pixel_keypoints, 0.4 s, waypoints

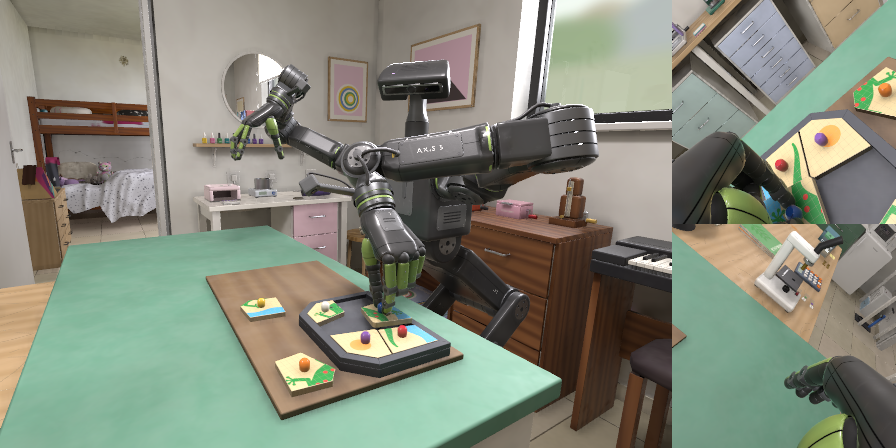R -199 -180 994, -1 98 21, -85 10 -51, 96, tips 15 -12 123, 21 106 124, 4 106 125, -13 107 122, -28 104 102. L 70 117 566, -1 98 20, -38 -19 91, 1, tips 15 -35 125, 16 -58 126, 7 -44 67, -10 -41 60, -22 -41 54. Camera 1083, 1 -98 -20

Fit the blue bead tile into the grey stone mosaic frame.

R422325500444396500402396500 L550507500544621496549627504t500492498i501507498m500500501r500500500l500500500
